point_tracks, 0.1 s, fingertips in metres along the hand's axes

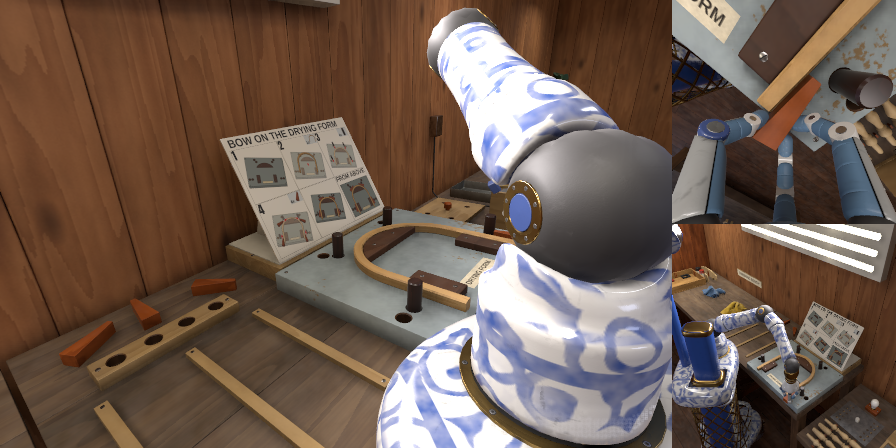R 422 26 814, 0 94 35, 45 -31 84, 25, tips 0 -28 147, 15 9 144, -13 10 144. Base. Camera 414, -6 -93 -37
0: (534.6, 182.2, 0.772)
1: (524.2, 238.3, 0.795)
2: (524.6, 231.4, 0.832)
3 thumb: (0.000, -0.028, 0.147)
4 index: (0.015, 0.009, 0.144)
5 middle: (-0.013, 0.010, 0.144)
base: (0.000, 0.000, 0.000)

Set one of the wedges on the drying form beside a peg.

0: (533.9, 184.4, 0.774)
1: (523.6, 239.0, 0.803)
2: (523.9, 234.4, 0.828)
3 thumb: (0.000, -0.013, 0.141)
4 index: (0.017, 0.001, 0.143)
5 middle: (-0.015, 0.001, 0.143)
base: (0.000, 0.000, 0.001)
